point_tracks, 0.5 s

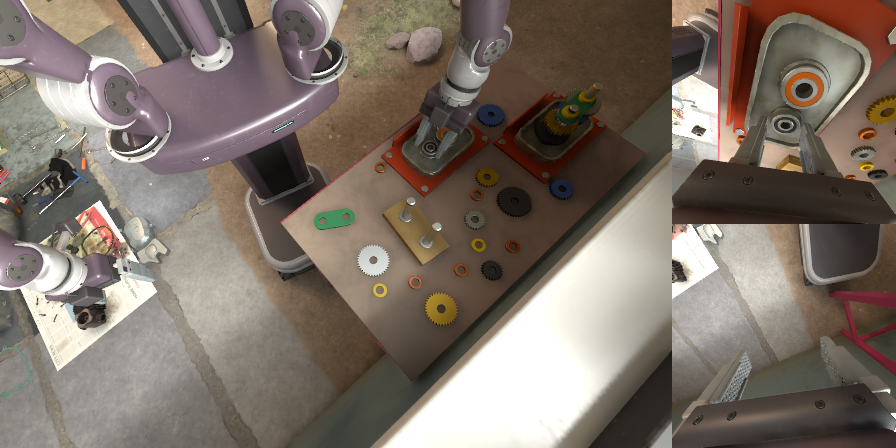R -436 127 621, 8 33 94, 91 -42 7, 94. L 209 -174 668, -11 54 84, 76 59 -27, 44. Base. Camera 1453, -8 -33 -94
0: (70.2, 274.6, 0.509)
1: (96.2, 296.7, 0.617)
2: (149.2, 272.8, 0.626)
10: (453.6, 96.2, 0.568)
11: (442.0, 151.9, 0.660)
12: (417.4, 136.9, 0.677)
base: (0.000, 0.000, 0.000)

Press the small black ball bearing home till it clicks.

0: (70.2, 274.7, 0.509)
1: (96.2, 296.8, 0.617)
2: (149.2, 272.8, 0.626)
10: (446.0, 102.9, 0.552)
11: (442.9, 150.0, 0.656)
12: (418.1, 135.0, 0.673)
